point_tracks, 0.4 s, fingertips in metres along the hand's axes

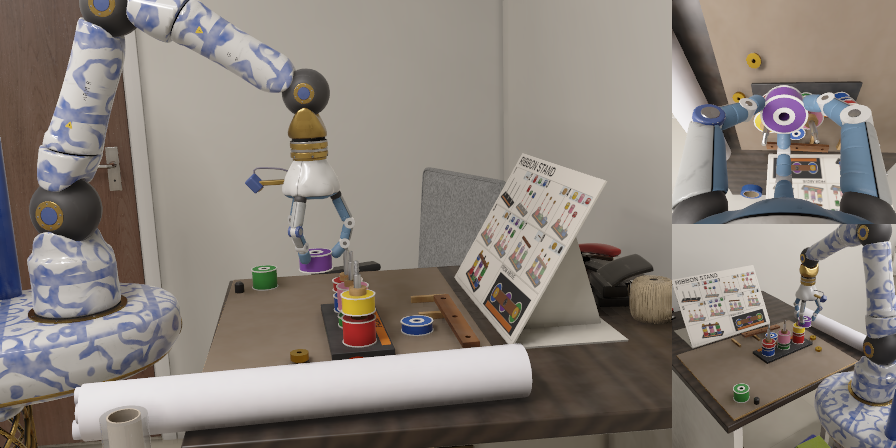R -34 43 1203, 5 98 20, 44 -20 88, 49, tips 0 -32 146, 28 16 146, -29 16 146. Base. Camera 449, -5 -98 -20
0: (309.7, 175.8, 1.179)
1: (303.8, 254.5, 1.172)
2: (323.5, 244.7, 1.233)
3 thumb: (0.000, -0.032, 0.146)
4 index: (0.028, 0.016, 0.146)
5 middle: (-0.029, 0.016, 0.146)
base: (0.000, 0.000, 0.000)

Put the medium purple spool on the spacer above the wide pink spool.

0: (339.9, 152.4, 1.221)
1: (336.5, 227.4, 1.221)
2: (350.3, 220.7, 1.269)
3 thumb: (0.000, -0.022, 0.143)
4 index: (0.014, 0.008, 0.141)
5 middle: (-0.014, 0.008, 0.141)
